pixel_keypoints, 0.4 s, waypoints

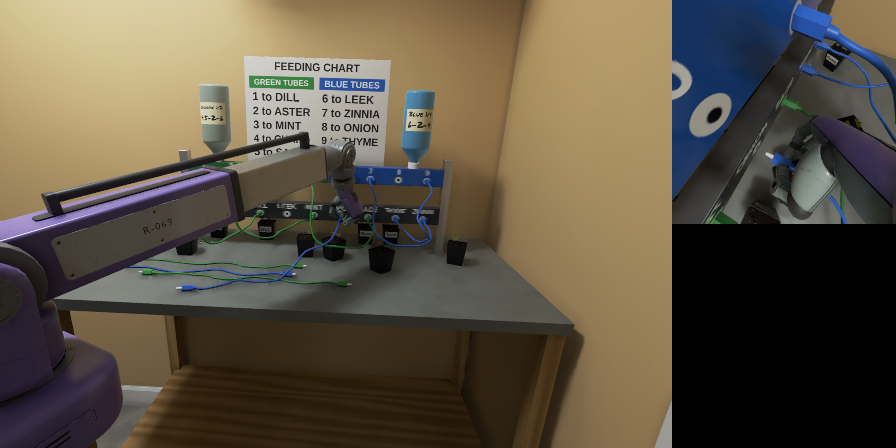R 8 -6 1066, -50 65 57, 85 51 16, 0, tips 18 36 105, 19 58 102, 7 31 74, -8 28 69, -16 29 62. Base. Camera 402, 3 -96 -28

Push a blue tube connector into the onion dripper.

R523455501498493501505500502t502518486i504483487m500500500r500500497l501500502
